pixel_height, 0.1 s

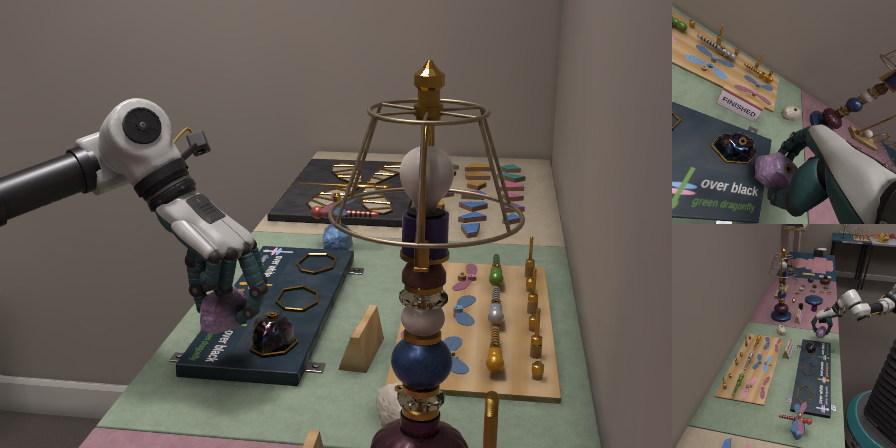R -131 434 1043, -1 100 0, 90 1 -44, 42, tips 15 17 124, 24 74 125, 6 74 125, -10 42 56, -22 41 51. Base. Camera 526, 0 30 95, 100 0 0

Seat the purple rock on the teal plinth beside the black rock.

R246282101500489500485t503537489i498482496m500482494r500500500l501499500 B500500500
